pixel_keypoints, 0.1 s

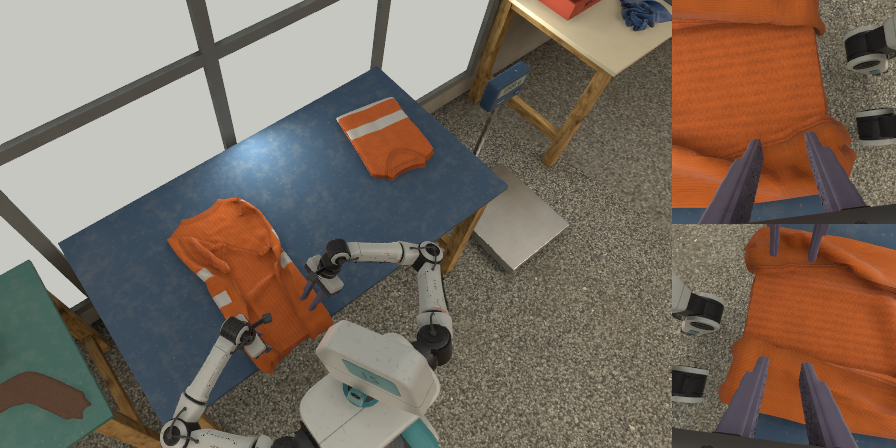R -90 254 1690, -37 67 64, -61 -70 37, 34. L -235 380 1667, 17 34 92, 61 70 -37, 46. Base. Camera 1684, 3 -49 -87

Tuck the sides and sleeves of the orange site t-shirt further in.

R485582500 L414667501
